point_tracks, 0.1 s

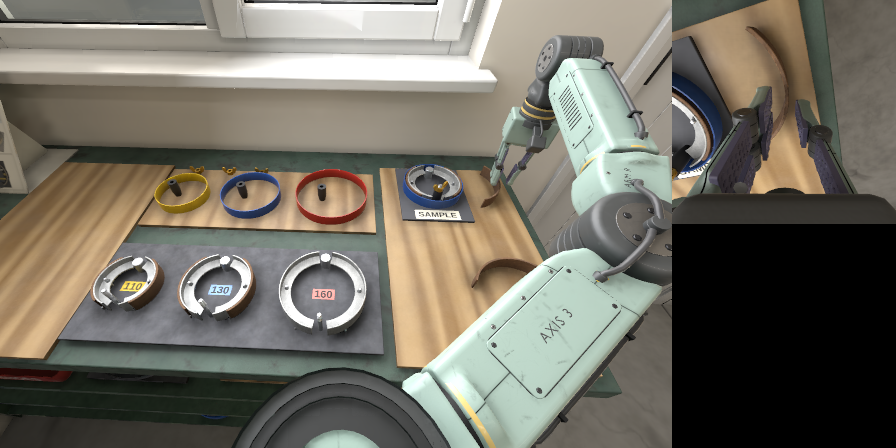R 387 -112 671, 0 67 75, 95 23 -20, 22. Base. Camera 491, 0 -67 -74
0: (528.9, 126.9, 0.582)
1: (493.2, 172.6, 0.676)
2: (512.6, 176.2, 0.667)
base: (0.000, 0.000, 0.000)

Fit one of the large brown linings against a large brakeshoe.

0: (525.8, 131.5, 0.593)
1: (491.1, 175.9, 0.687)
2: (510.2, 179.4, 0.678)
